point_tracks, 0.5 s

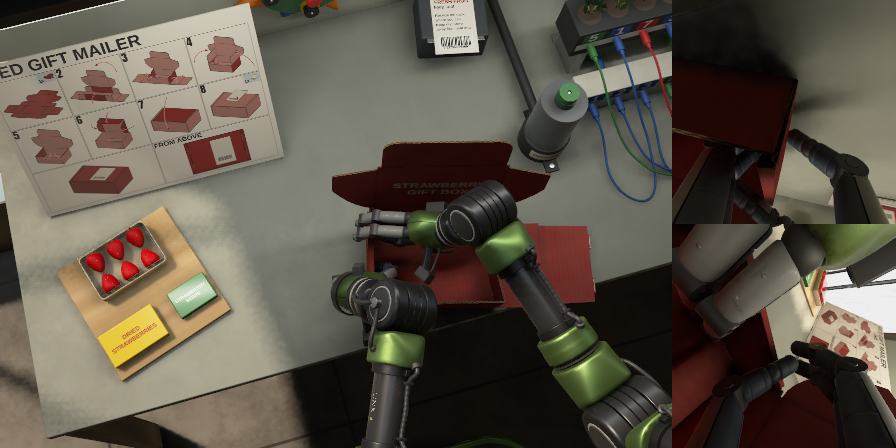R 52 15 1336, -84 3 54, -52 -32 -79, 0, tips 0 5 135, 12 16 147, -12 16 146. L 55 84 1369, 15 -15 98, -98 6 16, 8, tips 0 12 143, 12 -13 146, -12 -14 146. Base. Camera 2168, 0 -30 -95
0: (435.0, 230.1, 1.272)
1: (370.3, 234.1, 1.344)
2: (364.3, 230.2, 1.328)
3: (0.000, 0.005, 0.135)
4: (0.012, 0.016, 0.147)
5: (-0.012, 0.016, 0.146)
10: (359.1, 291.4, 1.252)
11: (359.9, 274.7, 1.371)
12: (376.6, 273.8, 1.367)
13: (0.000, 0.012, 0.143)
14: (0.012, -0.013, 0.146)
15: (-0.012, -0.014, 0.146)
base: (0.000, 0.000, 0.000)

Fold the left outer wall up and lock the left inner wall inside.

0: (433.8, 232.9, 1.287)
1: (376.8, 241.5, 1.378)
2: (357.4, 229.2, 1.328)
3: (0.000, -0.043, 0.150)
5: (-0.012, 0.016, 0.147)
10: (358.5, 290.6, 1.253)
11: (356.3, 274.5, 1.373)
12: (379.5, 273.2, 1.367)
13: (0.000, 0.018, 0.144)
14: (0.012, -0.018, 0.146)
15: (-0.012, -0.018, 0.146)
